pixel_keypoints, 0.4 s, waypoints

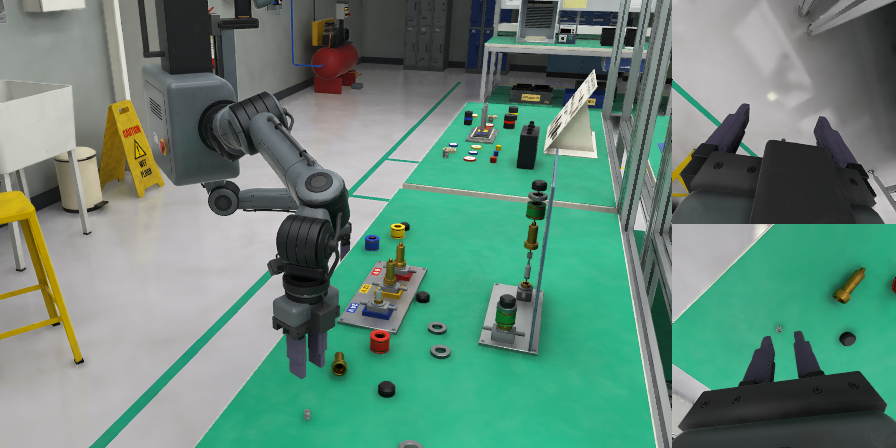R -45 216 968, -1 92 39, 70 -28 66, 30. L 4 105 2085, 0 92 39, 46 34 -82, 94. Base. Camera 1468, 0 -92 -39

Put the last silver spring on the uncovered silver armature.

R470659507459768506482746506 L500496500508555500493536500 B500500500
